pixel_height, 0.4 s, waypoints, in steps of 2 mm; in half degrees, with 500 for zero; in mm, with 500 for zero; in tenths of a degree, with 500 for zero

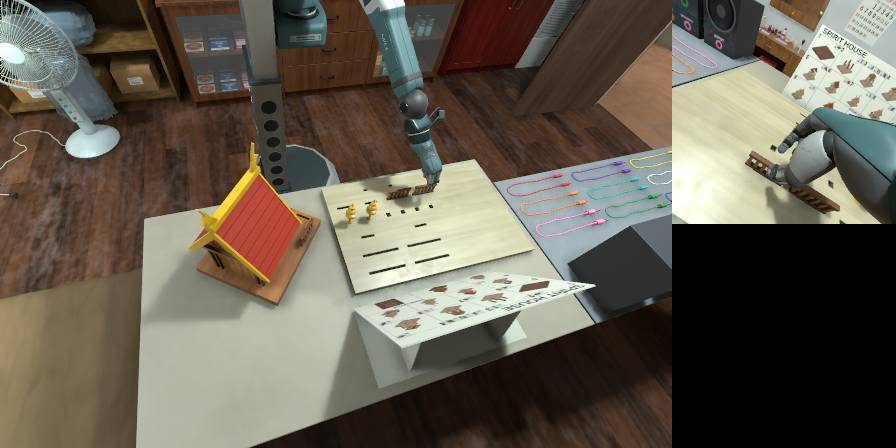R 347 697 636, 24 97 7, 28 0 -96, 12, tips 15 28 124, 16 65 125, 6 44 74. Base. Camera 1588, 7 84 54, 100 -8 0

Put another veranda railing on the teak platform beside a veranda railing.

R425184433501501499501t500500500i500500500m500500500 B500500500
